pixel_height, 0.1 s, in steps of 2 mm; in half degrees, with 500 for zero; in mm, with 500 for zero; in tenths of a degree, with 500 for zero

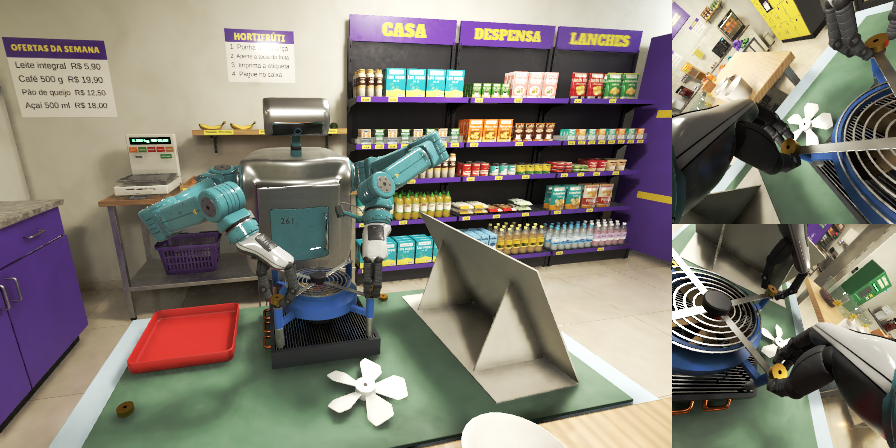R -122 340 626, -1 100 0, 94 1 -35, 23, tips 15 26 125, 25 63 126, 6 65 126. L 74 341 667, 0 100 0, 2 0 100, 23, tips 15 -27 125, 24 -65 126, 6 -64 126. Base. Camera 1291, 0 28 96, 100 1 0

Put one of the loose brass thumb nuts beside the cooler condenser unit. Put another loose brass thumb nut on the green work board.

R277295477500482500483t502519494i498494497m500494497 L370285477500482500483t501483495i498508498m500507497 B500500500
